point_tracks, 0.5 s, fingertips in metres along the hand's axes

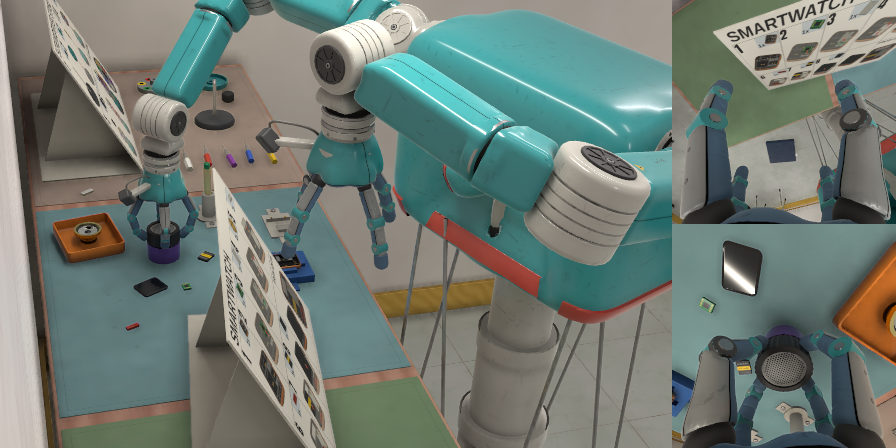R -294 15 1807, -6 87 50, -22 -50 84, 48, tips 0 -31 122, 31 0 122, 0 31 122, -31 0 122. L 5 8 1224, -6 86 51, -61 -43 66, 126, tips 0 73 123, 73 0 123, 0 -73 123, -73 0 123. Base. Camera 991, 5 -86 -51
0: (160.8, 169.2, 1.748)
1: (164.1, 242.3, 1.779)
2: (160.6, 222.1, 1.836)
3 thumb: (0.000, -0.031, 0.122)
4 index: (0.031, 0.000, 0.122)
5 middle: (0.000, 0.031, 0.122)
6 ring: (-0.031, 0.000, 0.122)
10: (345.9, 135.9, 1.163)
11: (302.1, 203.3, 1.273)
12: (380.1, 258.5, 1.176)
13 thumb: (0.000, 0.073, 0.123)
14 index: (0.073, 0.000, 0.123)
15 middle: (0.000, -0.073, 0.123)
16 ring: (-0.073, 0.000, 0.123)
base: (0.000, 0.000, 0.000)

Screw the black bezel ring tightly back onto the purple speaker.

0: (161.3, 174.4, 1.754)
1: (157.7, 244.4, 1.792)
2: (169.5, 229.1, 1.837)
3 thumb: (0.000, -0.010, 0.114)
4 index: (0.001, 0.000, 0.109)
5 middle: (0.000, 0.002, 0.108)
6 ring: (-0.001, 0.000, 0.109)
10: (344.2, 135.9, 1.164)
11: (300.8, 203.3, 1.273)
12: (378.6, 258.4, 1.176)
